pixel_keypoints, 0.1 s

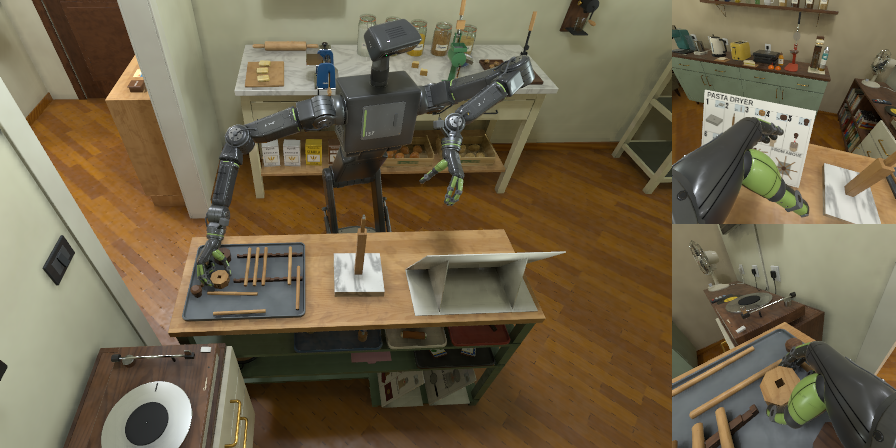R -405 188 1403, 43 89 16, -77 45 -45, 52, tips 15 12 124, 24 79 125, 6 79 125, -10 40 63, -21 39 57. L 320 -109 1304, -56 78 29, -54 -61 58, 96, tips 15 12 123, 21 -106 124, 4 -106 125, -13 -107 122, -28 -104 102. Base. Camera 1999, 2 -69 -72

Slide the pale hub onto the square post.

R366532496389570494375583498t502531494i499486498m499483496r500500498l500501498 L621403500m500500500 B500500500
